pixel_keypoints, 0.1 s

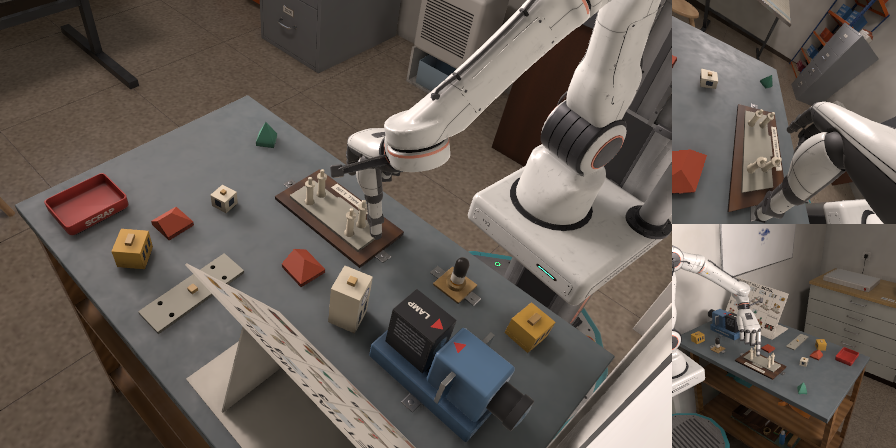R 53 -51 1074, -4 64 76, -25 -75 62, 99, tips 22 -15 175, 22 148 176, 9 62 107, -14 57 94, -31 55 84. Camera 849, 6 -68 -73

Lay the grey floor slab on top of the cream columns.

R532388498536491500518427497t500505501i500495501m500501499l500500500
